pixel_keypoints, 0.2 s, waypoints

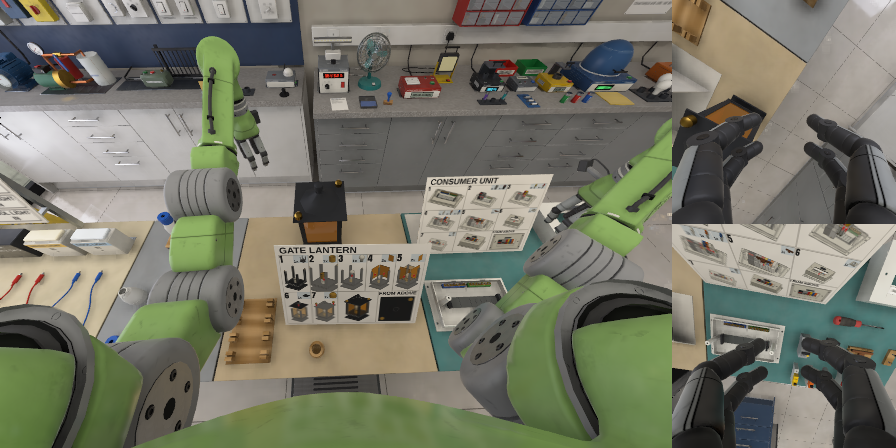R 589 -4 576, 0 55 83, 97 -19 13, 39, tips 18 -27 147, 18 28 146, -18 28 146, -18 -28 146. L -249 -202 687, 1 56 83, -55 -69 47, 50, tips 19 33 147, 18 -34 146, -18 -33 146, -18 33 147. Base. Head -2 56. Camera 790, 0 -55 -83

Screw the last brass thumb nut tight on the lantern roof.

R775449500716500499738493501m500500500r500501500 L404346498413391499422410499t500501500i500500500m500500500r500500500 B500500500
